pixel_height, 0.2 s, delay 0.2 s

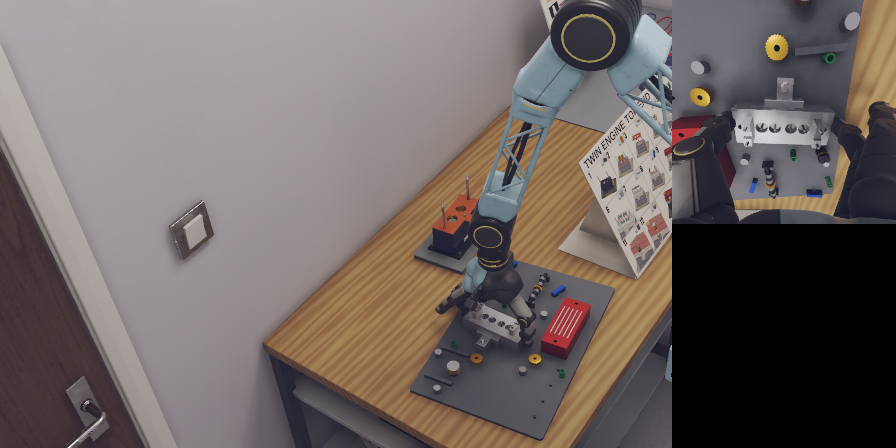R 138 1386 1255, -1 100 1, -77 -1 63, 125, tips 0 -76 176, 30 113 166, 0 72 178, -30 113 166. Camera 1424, -9 65 76, 99 14 0

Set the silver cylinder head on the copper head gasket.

R493315057500500500485t500530502i500489507m500452497r500489507
